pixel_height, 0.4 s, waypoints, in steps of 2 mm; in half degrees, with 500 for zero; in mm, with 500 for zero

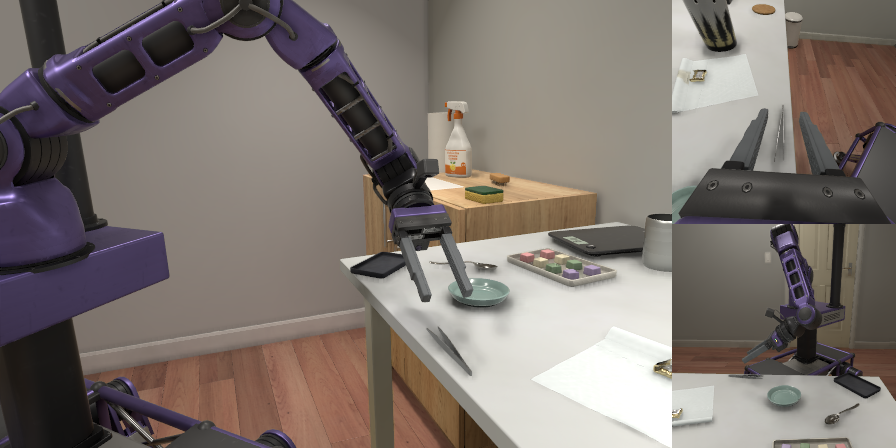R 131 239 604, 15 57 -81, -98 -1 -18, 46. Camera 1063, -1 23 97, 100 6 0

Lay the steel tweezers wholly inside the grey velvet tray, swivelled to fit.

R447339378500500500500
